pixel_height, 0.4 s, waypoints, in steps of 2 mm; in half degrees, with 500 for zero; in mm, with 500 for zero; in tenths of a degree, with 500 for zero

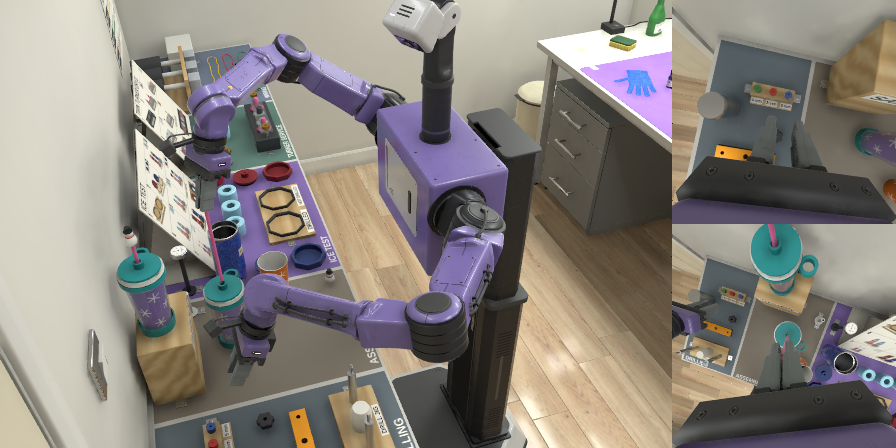R -325 806 1119, -21 96 -20, -70 0 72, 6. L -261 1035 854, -40 91 -12, -28 0 96, 24. Base. Camera 2019, -4 62 79, 100 6 0

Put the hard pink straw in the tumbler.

R214249542500500500494 L235373492 B500500500
